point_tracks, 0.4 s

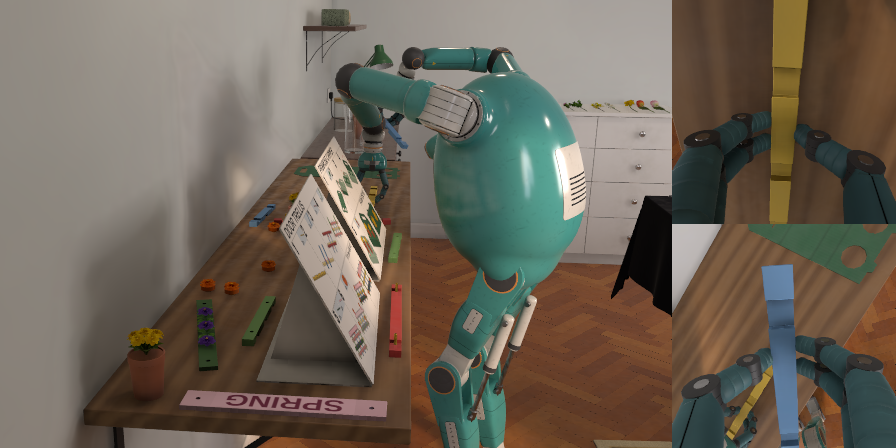R 169 -346 2516, -34 79 52, 86 3 51, 16, tips 0 -17 145, 12 16 146, -12 16 145. L 112 -84 2361, -1 96 27, -100 -4 9, 16, tips 0 17 145, 12 -17 146, -12 -17 146. Base. Camera 582, 1 -96 -27
0: (398.7, 88.9, 2.454)
1: (380.8, 119.8, 2.506)
2: (389.6, 120.8, 2.525)
3: (0.000, -0.017, 0.145)
4: (0.012, 0.016, 0.146)
5: (-0.012, 0.016, 0.145)
10: (371.5, 158.9, 2.328)
11: (364.7, 196.1, 2.363)
12: (376.2, 196.5, 2.359)
13: (0.000, 0.017, 0.145)
14: (0.012, -0.017, 0.146)
15: (-0.012, -0.017, 0.146)
base: (0.000, 0.000, 0.000)

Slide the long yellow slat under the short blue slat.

0: (398.7, 88.9, 2.454)
1: (382.6, 120.0, 2.510)
2: (387.7, 120.6, 2.521)
3: (0.000, 0.001, 0.137)
4: (0.012, 0.000, 0.139)
5: (-0.012, 0.000, 0.139)
10: (370.2, 161.7, 2.331)
11: (366.6, 199.0, 2.365)
12: (373.2, 199.1, 2.363)
13: (0.000, -0.001, 0.137)
14: (0.012, -0.001, 0.140)
15: (-0.012, -0.001, 0.140)
